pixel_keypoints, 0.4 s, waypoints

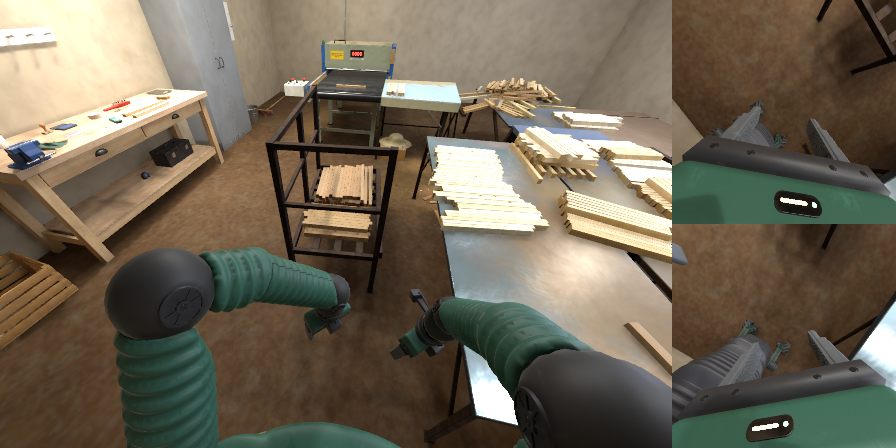R 198 336 671, -11 61 79, 85 -36 40, 80. L -36 301 709, -11 61 78, 84 -36 40, 80. Base. Head 12 42. Camera 922, 0 -74 -67

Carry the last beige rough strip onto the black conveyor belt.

R587662499556694499582664499 L490632499 B499405500
